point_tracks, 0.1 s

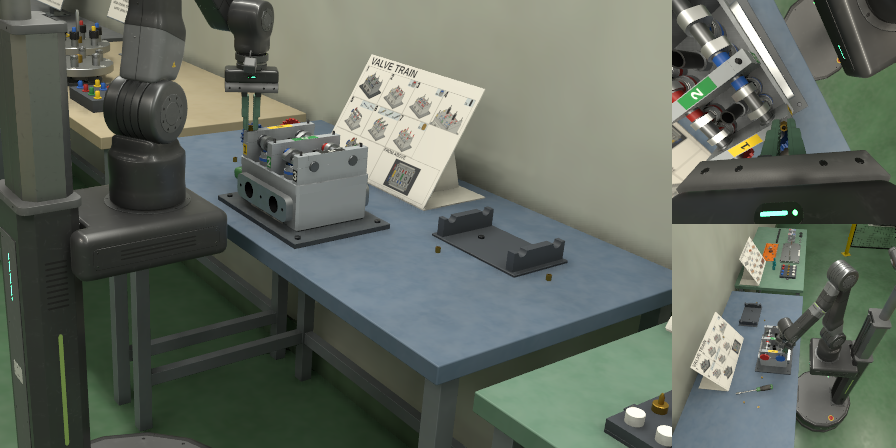R -183 -214 1933, -5 93 36, -99 0 -14, 9. Base. Camera 695, 5 -93 -36
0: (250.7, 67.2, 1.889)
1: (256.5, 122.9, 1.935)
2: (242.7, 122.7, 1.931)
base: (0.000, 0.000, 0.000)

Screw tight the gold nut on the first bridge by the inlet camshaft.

0: (250.7, 67.2, 1.890)
1: (255.8, 123.1, 1.934)
2: (243.5, 122.6, 1.933)
